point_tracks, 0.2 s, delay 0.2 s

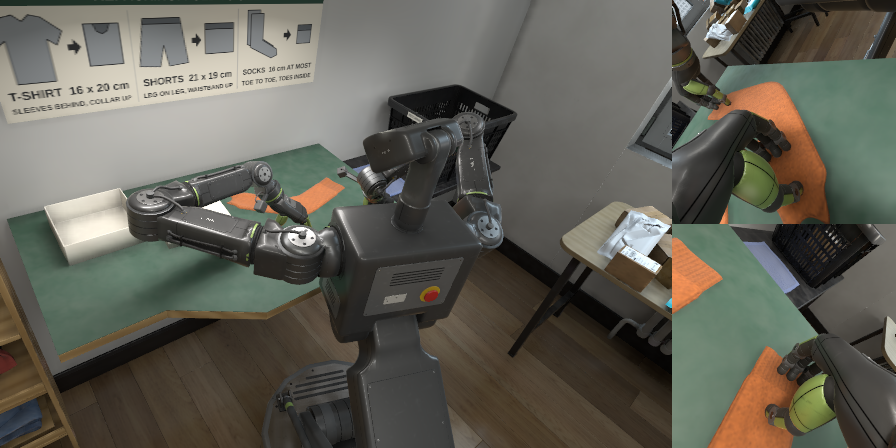R 107 -20 1362, -16 78 61, 51 -46 72, 39, tips 15 20 124, 21 74 125, 4 74 125, -12 74 122, -27 76 109. L -129 41 1225, -15 77 62, -99 -8 -14, 39, tips 15 -19 124, 21 -73 125, 4 -73 125, -12 -74 122, -28 -76 109. Base. Camera 820, 16 -77 -61
0: (377.1, 185.2, 1.289)
1: (364.4, 221.0, 1.341)
2: (372.9, 212.7, 1.383)
3: (0.015, 0.020, 0.124)
4: (0.021, 0.074, 0.125)
5: (0.004, 0.074, 0.125)
6: (-0.012, 0.074, 0.122)
7: (-0.027, 0.076, 0.109)
10: (293.6, 203.7, 1.151)
11: (279.3, 236.6, 1.221)
12: (300.1, 238.1, 1.229)
13: (0.015, -0.019, 0.124)
14: (0.021, -0.073, 0.125)
15: (0.004, -0.073, 0.125)
16: (-0.012, -0.074, 0.122)
17: (-0.028, -0.076, 0.109)
base: (0.000, 0.000, 0.000)

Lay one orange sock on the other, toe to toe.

0: (376.3, 186.9, 1.288)
1: (364.6, 221.9, 1.343)
2: (371.3, 215.4, 1.376)
3: (0.015, 0.027, 0.124)
4: (0.021, 0.068, 0.125)
5: (0.004, 0.067, 0.126)
6: (-0.012, 0.065, 0.122)
7: (-0.027, 0.067, 0.109)
10: (295.1, 205.2, 1.154)
11: (284.3, 238.4, 1.225)
12: (298.1, 239.4, 1.231)
13: (0.015, -0.020, 0.125)
14: (0.021, -0.065, 0.125)
15: (0.004, -0.065, 0.125)
16: (-0.012, -0.065, 0.122)
17: (-0.028, -0.067, 0.109)
